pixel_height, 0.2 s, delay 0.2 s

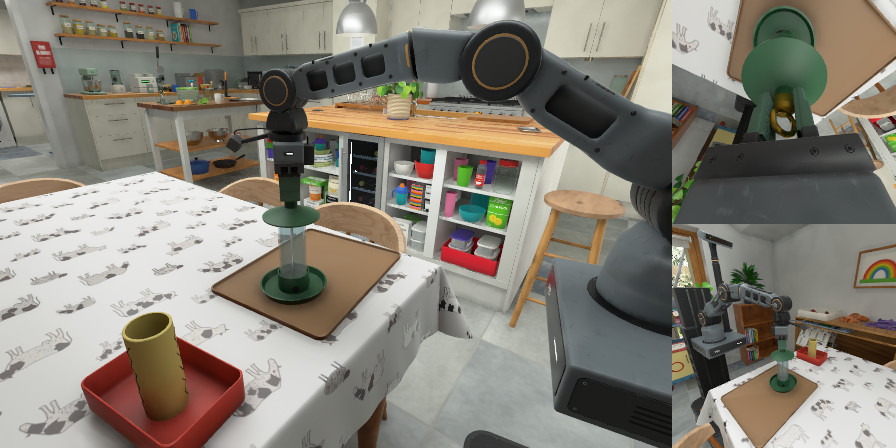R -89 219 654, 0 100 0, -15 0 99, 24. Camera 444, 0 40 92, 100 -1 0

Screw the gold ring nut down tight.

R289188232500500501491
